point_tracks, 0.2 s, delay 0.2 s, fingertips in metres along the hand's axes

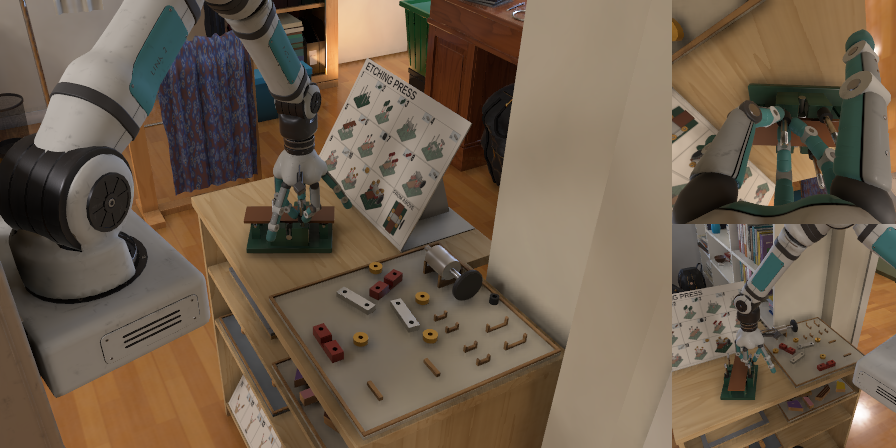R -70 -21 1395, 0 83 55, -62 -44 66, 12, tips 0 -13 146, 97 -32 142, 8 12 146, -8 11 147, -95 -31 143. Base. Camera 842, -1 -83 -55
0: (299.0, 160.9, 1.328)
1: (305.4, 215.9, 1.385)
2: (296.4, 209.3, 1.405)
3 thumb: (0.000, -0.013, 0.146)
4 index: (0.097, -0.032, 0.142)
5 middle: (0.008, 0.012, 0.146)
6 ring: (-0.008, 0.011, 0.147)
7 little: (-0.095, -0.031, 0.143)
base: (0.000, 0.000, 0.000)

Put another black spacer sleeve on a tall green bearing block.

0: (299.2, 165.3, 1.334)
1: (304.0, 218.7, 1.394)
2: (298.3, 214.5, 1.407)
3 thumb: (0.000, 0.000, 0.137)
4 index: (0.096, -0.031, 0.142)
5 middle: (-0.001, 0.000, 0.138)
6 ring: (0.003, -0.001, 0.138)
